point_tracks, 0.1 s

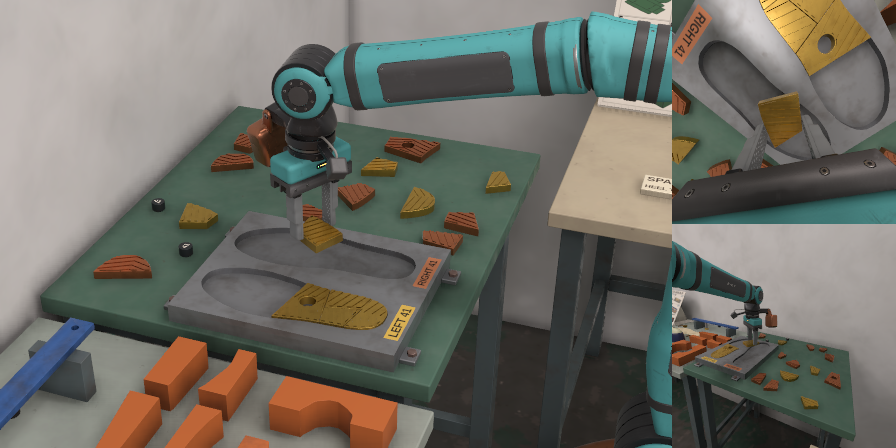R -33 -1 1621, 1 85 53, -78 34 -53, 49. Camera 930, -1 -85 -52
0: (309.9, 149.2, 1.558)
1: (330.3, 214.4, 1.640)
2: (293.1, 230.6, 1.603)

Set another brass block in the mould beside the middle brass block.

0: (277.4, 170.0, 1.514)
1: (293.6, 235.8, 1.597)
2: (267.2, 254.0, 1.557)
